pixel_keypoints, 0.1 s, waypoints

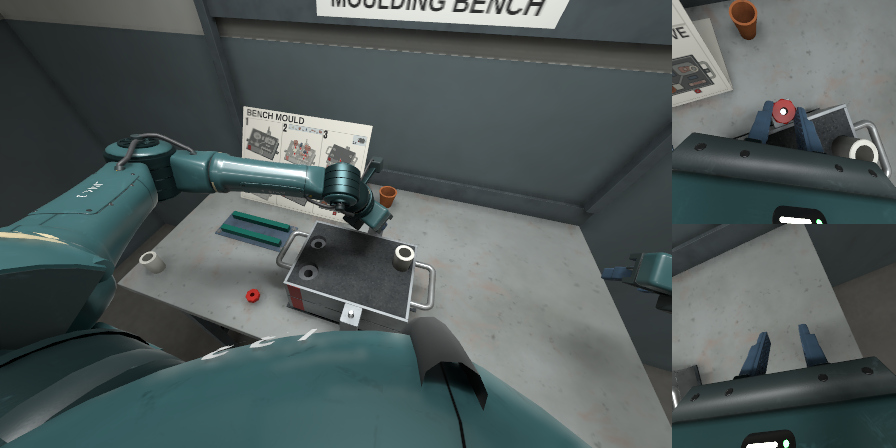R 502 96 411, 27 17 95, 89 34 -32, 40. L 98 -8 583, 43 27 86, 66 56 -50, 30. Base. Camera 582, 0 -67 -74

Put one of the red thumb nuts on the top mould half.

R867589499769572499813593500 L522468499550505493530482507 B499500500
